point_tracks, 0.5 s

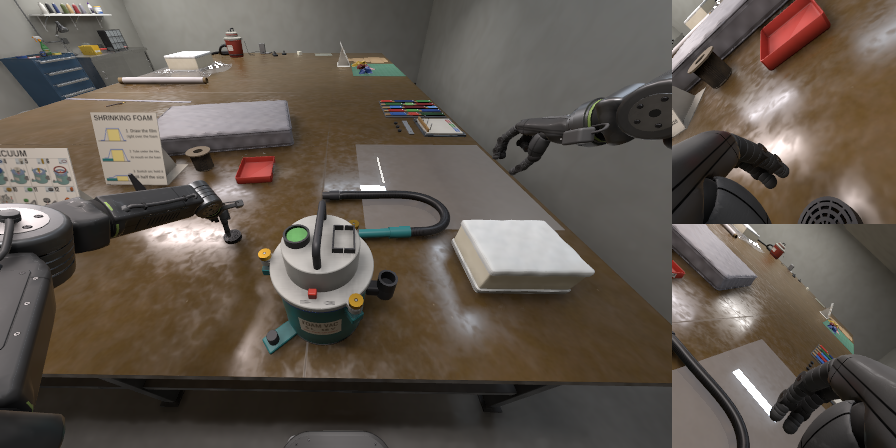R 344 -125 449, -5 54 84, -20 -83 52, 32, tips 12 17 105, 20 62 105, 5 61 105, -8 34 55, -18 33 50. L -357 4 735, 0 73 68, 42 61 -67, 74, tips 12 4 105, 20 -83 106, 6 -83 105, -8 -34 56, -18 -32 50. Base. Head 0 43. Camera 569, 0 -73 -68
0: (560.4, 101.4, 0.348)
1: (514.5, 169.9, 0.436)
2: (499.0, 152.1, 0.463)
3: (0.012, 0.017, 0.105)
4: (0.020, 0.062, 0.105)
5: (0.005, 0.061, 0.105)
6: (-0.008, 0.034, 0.055)
7: (-0.018, 0.033, 0.050)
10: (212.5, 194.3, 0.654)
11: (227.7, 233.6, 0.704)
12: (224.9, 215.8, 0.767)
13: (0.012, 0.004, 0.105)
14: (0.020, -0.083, 0.106)
15: (0.006, -0.083, 0.105)
16: (-0.008, -0.034, 0.056)
17: (-0.018, -0.032, 0.050)
base: (0.000, 0.000, 0.000)
head: (-0.001, 0.750)

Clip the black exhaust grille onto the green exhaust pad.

0: (560.5, 101.3, 0.348)
1: (514.6, 170.0, 0.436)
2: (499.0, 152.1, 0.463)
7: (-0.017, 0.033, 0.050)
10: (217.3, 203.5, 0.680)
11: (231.6, 240.7, 0.730)
12: (228.6, 222.9, 0.793)
16: (-0.008, -0.034, 0.055)
17: (-0.017, -0.032, 0.049)
head: (0.001, 0.750)
